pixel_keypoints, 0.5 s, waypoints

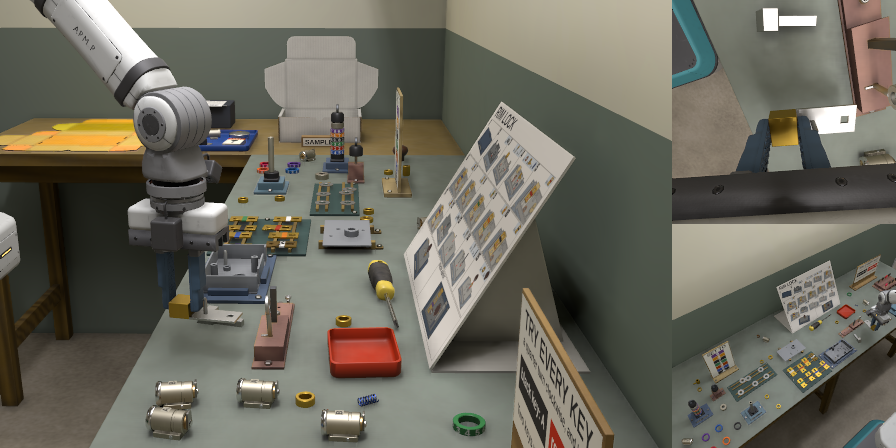R -189 93 994, 0 96 29, 97 7 -21, 26. Base. Camera 452, 0 -96 -29

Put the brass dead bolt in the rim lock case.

R360431601362555601366562594
